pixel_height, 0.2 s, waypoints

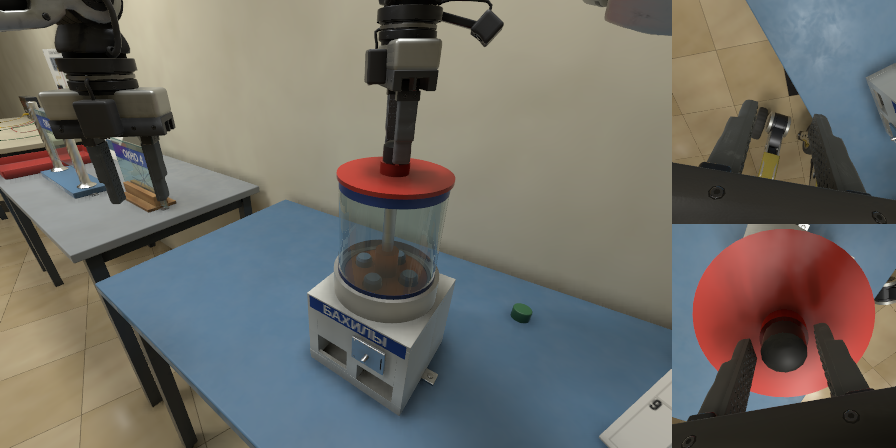R 80 102 406, 0 100 0, 3 0 -100, 48. L -253 150 371, 0 100 0, 98 0 18, 42. Base. Head -4 28. Camera 482, 0 47 88, 100 0 0

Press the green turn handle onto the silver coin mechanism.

R398133397500490500500 L138190332 B500500500
